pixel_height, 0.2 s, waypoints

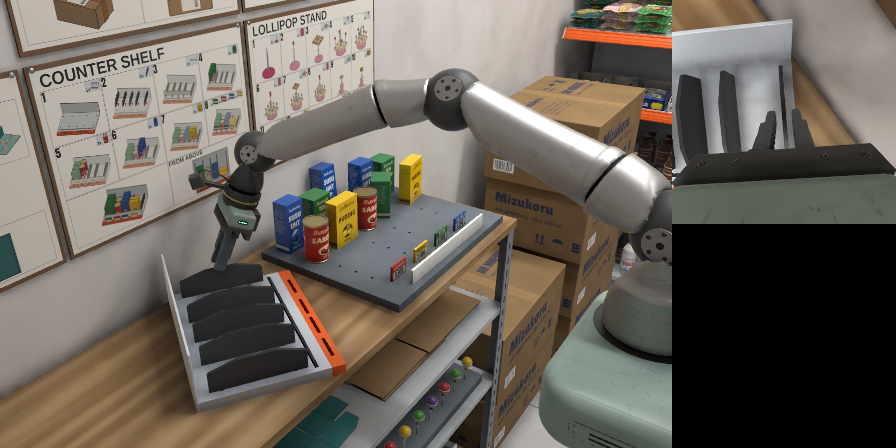R -241 605 1050, -38 92 -14, -35 0 94, 20. Base. Camera 688, -1 45 89, 100 3 0

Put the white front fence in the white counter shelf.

R221242118501494497500
